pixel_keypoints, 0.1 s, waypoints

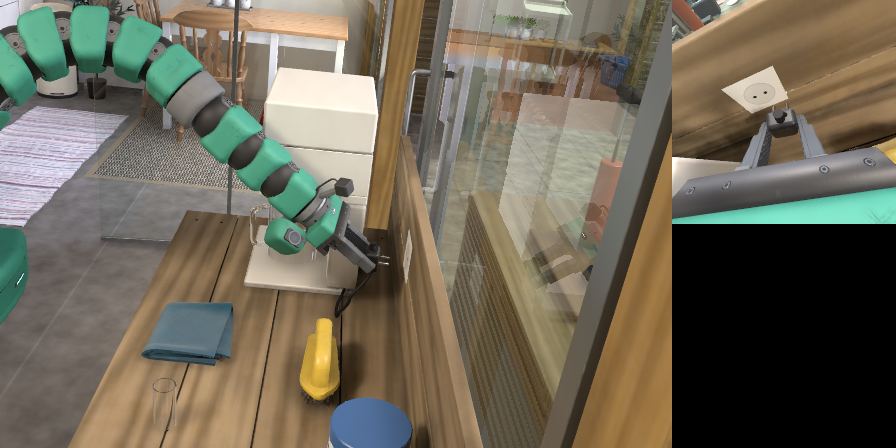R 57 60 1259, 72 64 27, -15 52 -84, 35. Camera 1579, 10 -90 -43

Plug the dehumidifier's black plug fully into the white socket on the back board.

R489482514538535512538552517
